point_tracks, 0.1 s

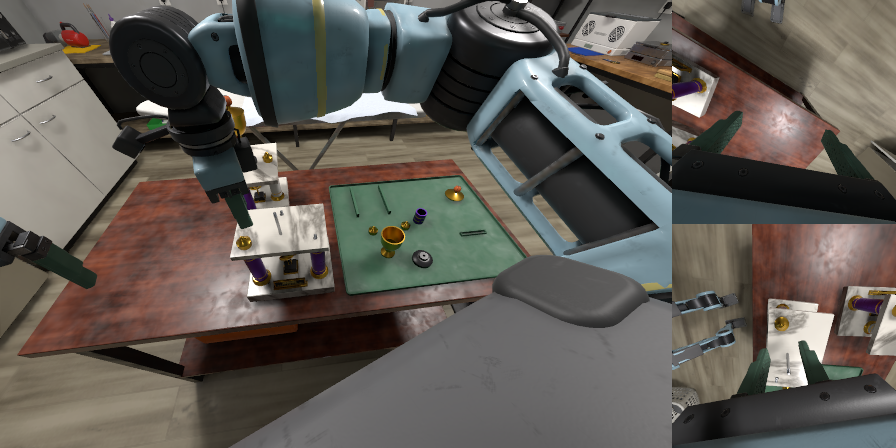R -157 -22 372, 0 65 76, -44 -68 59, 40. L -387 91 279, 0 65 76, -90 33 -28, 110. Base. Head -26 49. Camera 517, 0 -65 -76
0: (210.0, 142.9, 0.281)
1: (244.1, 221.9, 0.354)
2: (237.2, 198.3, 0.390)
10: (-124.8, 238.2, 0.188)
11: (-47.4, 319.8, 0.261)
12: (88.1, 275.4, 0.298)
base: (0.000, 0.000, 0.000)
head: (-0.451, 0.859)

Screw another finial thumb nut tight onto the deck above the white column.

0: (247.8, 135.7, 0.295)
1: (274.2, 212.8, 0.369)
2: (262.9, 191.5, 0.403)
10: (-123.3, 237.4, 0.189)
11: (-46.7, 319.1, 0.261)
12: (88.7, 274.9, 0.298)
